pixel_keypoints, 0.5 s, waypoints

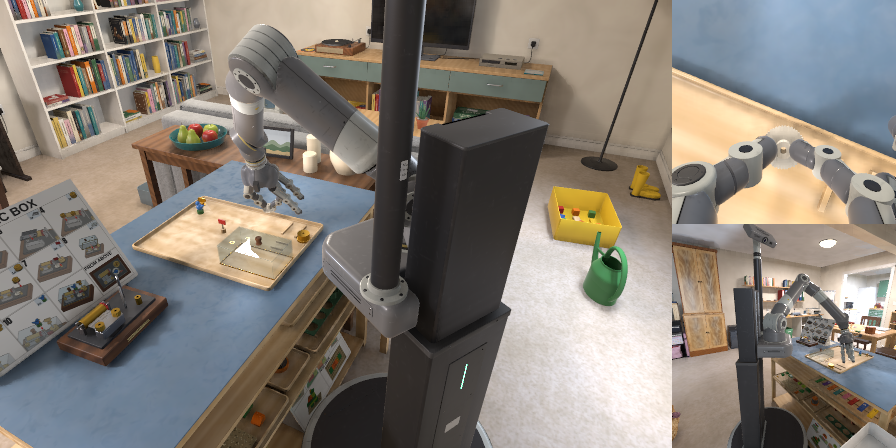R -217 -69 1396, 7 61 79, 100 0 -9, 10, tips 0 -18 176, 30 100 174, 0 15 177, -30 100 175. Base. Camera 1566, 0 -84 -54

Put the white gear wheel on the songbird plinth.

R424425498428465498434465498t500510496i500498501m500488495r500497501 B500500500
